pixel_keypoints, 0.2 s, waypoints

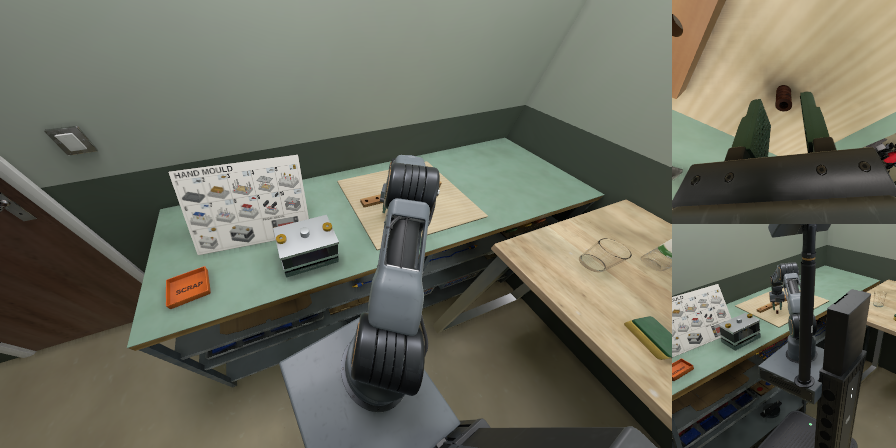R 220 -59 917, 0 67 74, 95 24 -21, 34. Base. Head -28 48. Camera 696, 0 -67 -74

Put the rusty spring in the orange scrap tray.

R558447513
